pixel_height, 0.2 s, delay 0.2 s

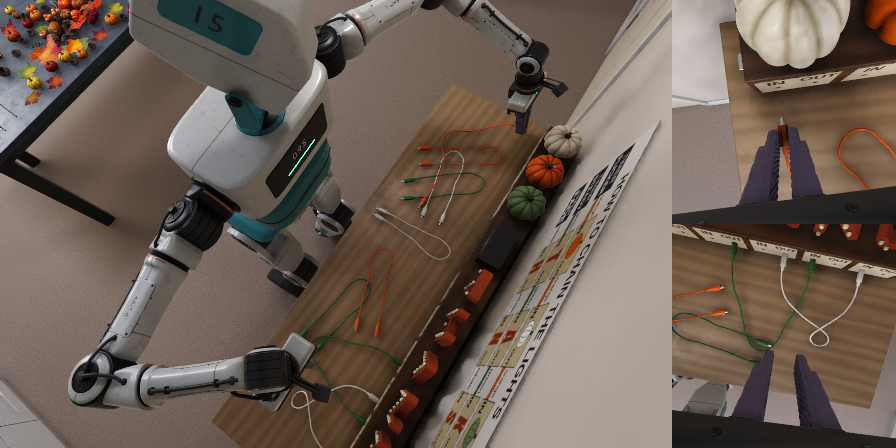R -150 892 -25, 5 100 -3, -54 0 -84, 26. L 467 1073 660, 21 97 -15, -57 0 -82, 12. Base. Camera 1123, -8 94 32, 100 9 0

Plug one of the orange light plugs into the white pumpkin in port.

R302370232 L522128044500500499488 B500500500
